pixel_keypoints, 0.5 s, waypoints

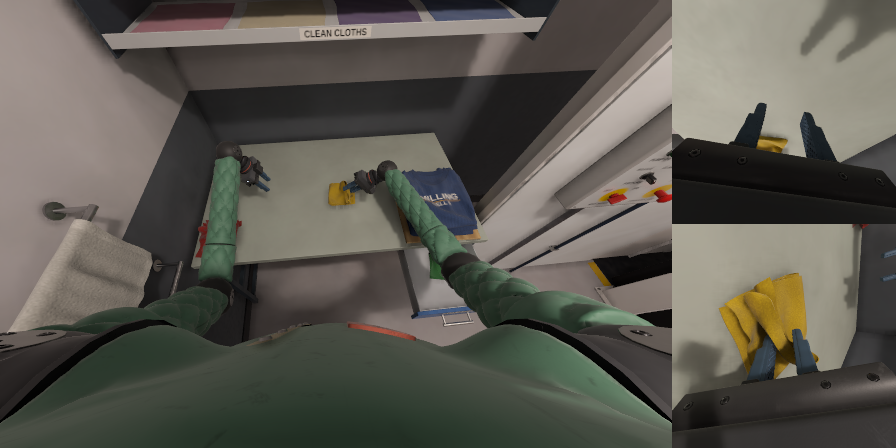R 54 -162 1070, -80 31 52, -61 -39 -69, 22. L -306 -177 990, 40 38 83, -7 -89 44, 45. Base. Head 0 58. Camera 1664, 0 -52 -85

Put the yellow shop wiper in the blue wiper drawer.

R544429492525451501518443493 L411415500 B500500500 E500499
